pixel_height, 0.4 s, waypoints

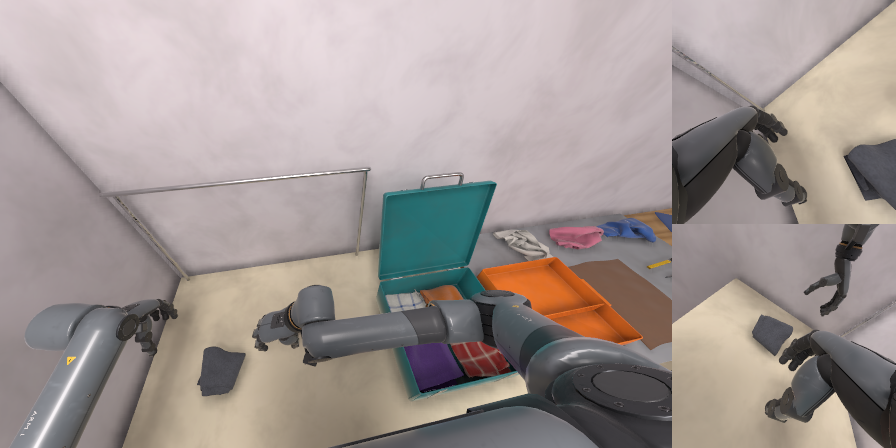R -147 634 192, -1 100 0, -100 -1 3, 58, tips 17 10 123, 27 84 125, 6 84 124, -16 84 121. L -451 605 212, 4 98 -20, 18 -20 -96, 80, tips 17 2 123, 28 -94 125, 6 -95 124, -17 -94 121. Base. Head -10 45. Camera 756, 0 71 71, 100 0 0

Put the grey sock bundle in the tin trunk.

R216364097500507500499t500500500i500500500m500501500r500500500 L160330151500500500499t500500500i500500500m500501500r500500500 B500500500
